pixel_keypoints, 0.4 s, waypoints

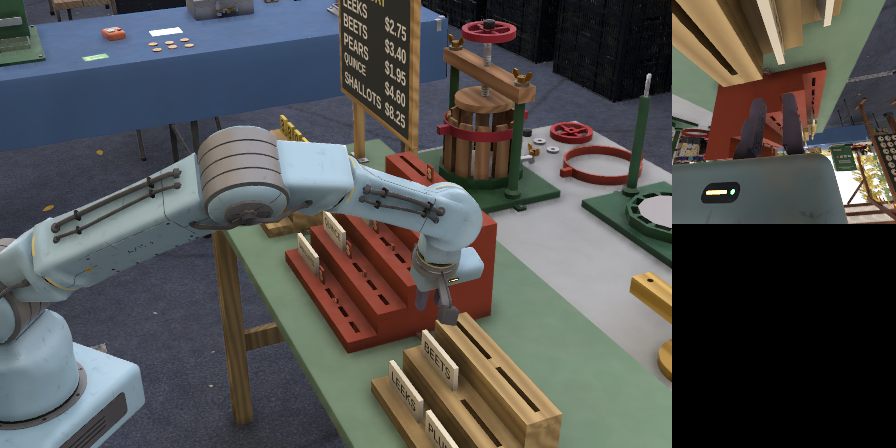R 138 121 1298, -9 68 72, -93 20 -31, 20. Base. Camera 893, -3 -88 -48

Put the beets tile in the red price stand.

R631624433624685443599695442 B500500500
